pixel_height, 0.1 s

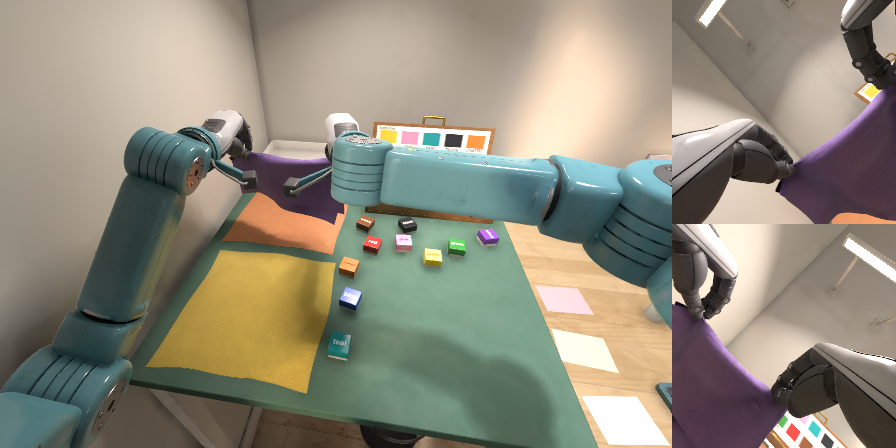R 2 266 507, -3 79 62, -5 -62 79, 0, tips 16 48 121, 22 53 125, 3 52 124. L -174 269 527, 4 79 61, -5 61 -79, 0, tips 16 -49 124, 20 -63 125, 4 -57 125. Base. Head 0 40. Camera 461, 0 64 77, 100 0 0

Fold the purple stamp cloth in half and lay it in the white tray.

R336156195500500500500t503520489i497481490m501492496 L242153192500500500500t503472485i500520493m501510495 B500500500 E501500
